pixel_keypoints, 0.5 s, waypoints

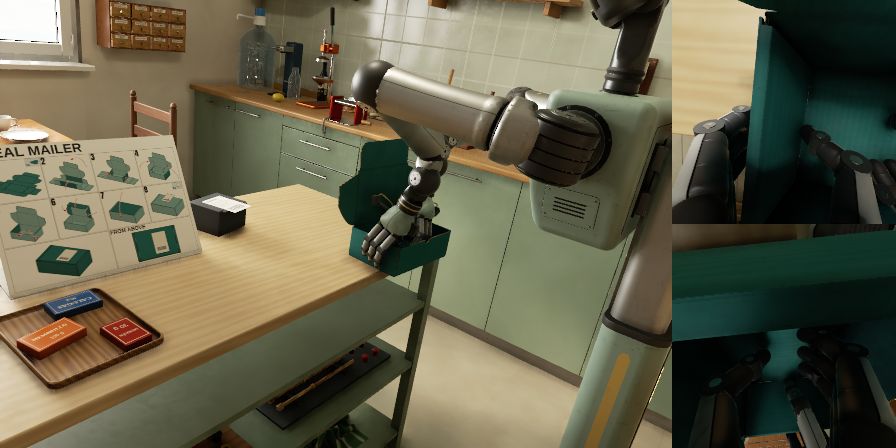R 192 58 1422, -32 94 6, 72 29 -63, 30, tips 0 -25 145, 23 23 147, 0 23 147, -23 23 147. L 110 80 1333, -44 80 41, 63 -6 78, 36, tips 0 27 144, 23 -26 146, 0 -26 146, -23 -26 146. Base. Camera 1380, 12 -93 -35

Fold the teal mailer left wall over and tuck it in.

R583474503560530505577541502t500500500i500510503m500500500r500500500 L563491501543546491536547504t500490498i500507499m500506499r500506499 B500500500
